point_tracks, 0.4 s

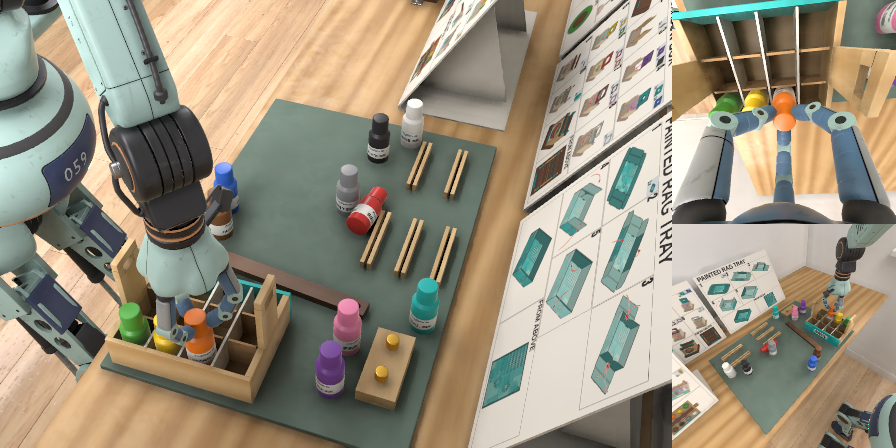R -164 110 875, -1 70 71, 61 57 -55, 20, tips 0 -18 145, 17 9 145, -15 8 146. Base. Camera 821, 2 -70 -72
0: (179.6, 248.1, 0.789)
1: (184.9, 307.0, 0.886)
2: (202.3, 329.3, 0.864)
3: (0.000, -0.018, 0.145)
4: (0.017, 0.009, 0.145)
5: (-0.015, 0.008, 0.146)
base: (0.000, 0.000, 0.000)

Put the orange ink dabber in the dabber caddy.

0: (182.0, 261.0, 0.804)
1: (189.8, 321.3, 0.897)
2: (201.5, 336.3, 0.882)
3: (0.000, -0.019, 0.145)
4: (0.018, 0.010, 0.145)
5: (-0.016, 0.009, 0.146)
